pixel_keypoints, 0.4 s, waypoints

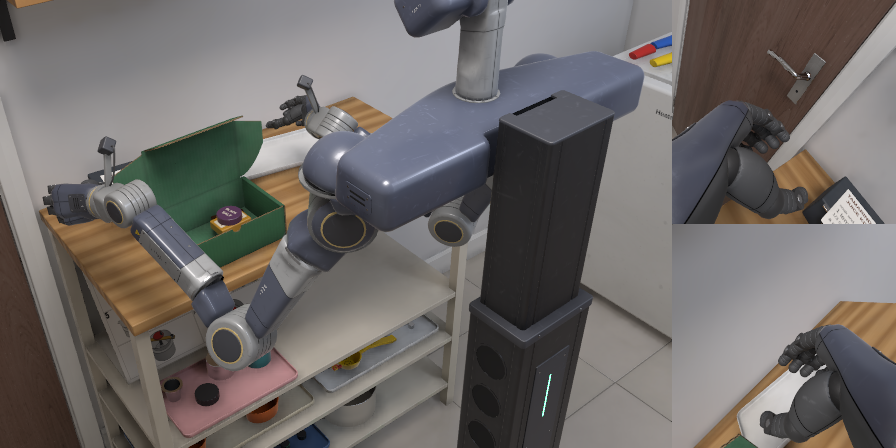R -127 -241 1745, -81 14 57, 40 -59 70, 55, tips 15 12 124, 21 82 125, 4 82 125, -12 83 121, -28 84 109. L -500 -69 1520, -17 -17 97, 98 -14 15, 55, tips 15 -12 124, 21 -81 125, 4 -81 125, -12 -83 122, -27 -84 109. Base. Camera 994, -2 -82 -58

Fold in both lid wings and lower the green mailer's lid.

R480320506429350503445326507t500500500i500500500m500500500r500501500l500500500 L234458500266442500224450500t500499500i500499500r500499500 B500500500
